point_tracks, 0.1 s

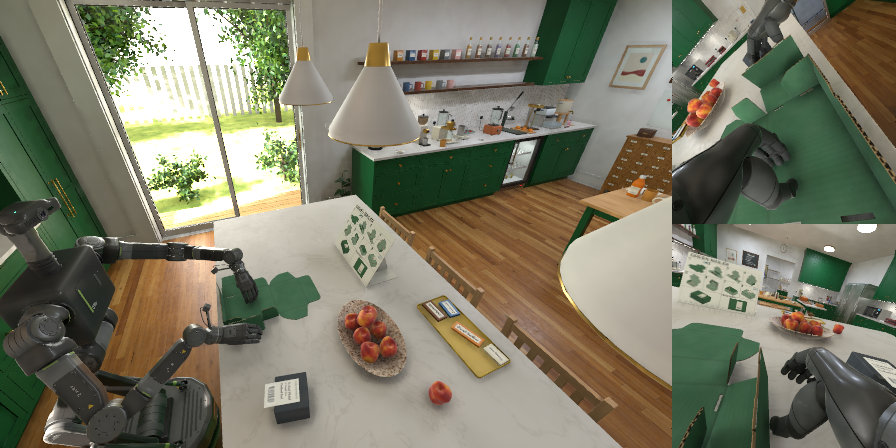R -352 447 1148, 27 48 83, 95 -28 -15, 61, tips 8 10 124, 21 86 125, 4 86 125, -12 86 122, -28 88 110. L -439 366 1372, 2 85 53, -61 -41 67, 27, tips 15 -25 124, 21 -65 124, 4 -67 125, -12 -70 122, -28 -72 109. Base. Camera 1042, -1 -85 -53
0: (232.3, 327.0, 1.048)
1: (240.4, 334.2, 1.154)
2: (258.1, 329.9, 1.142)
3: (0.008, 0.010, 0.124)
4: (0.021, 0.086, 0.125)
5: (0.004, 0.086, 0.125)
6: (-0.012, 0.086, 0.122)
7: (-0.028, 0.088, 0.110)
10: (240.6, 279.6, 1.308)
11: (243.5, 294.9, 1.387)
12: (247.3, 300.5, 1.356)
13: (0.015, -0.025, 0.124)
14: (0.021, -0.065, 0.124)
15: (0.004, -0.067, 0.125)
16: (-0.012, -0.070, 0.122)
17: (-0.028, -0.072, 0.109)
base: (0.000, 0.000, 0.000)

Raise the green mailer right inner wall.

0: (231.7, 318.7, 1.059)
1: (237.8, 326.7, 1.165)
2: (257.4, 321.1, 1.157)
3: (0.020, 0.002, 0.124)
10: (240.8, 281.9, 1.317)
11: (243.5, 297.0, 1.396)
12: (247.4, 302.9, 1.363)
13: (0.015, -0.025, 0.125)
14: (0.021, -0.069, 0.125)
15: (0.004, -0.069, 0.125)
17: (-0.028, -0.073, 0.109)
